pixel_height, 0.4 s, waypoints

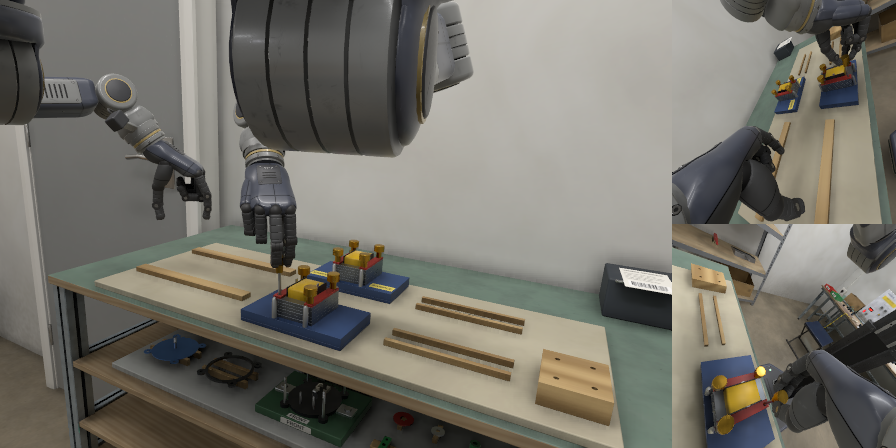R -75 201 629, 3 100 2, 24 1 -97, 10, tips 14 33 124, 24 56 125, 5 59 125, -10 43 56, -22 42 51. L -283 185 821, 0 100 0, -98 0 -21, 46, tips 15 -5 125, 15 -88 126, 7 -43 74, -10 -40 66, -22 -39 60. Base. Camera 329, 1 23 97, 100 -4 0

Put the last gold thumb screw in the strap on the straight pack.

R279261118500500499490t502520492i498489495m500490495r500500500l501500500 L183212144500500500499t500500500i500500500m500500499r500500499l500500500 B500500500
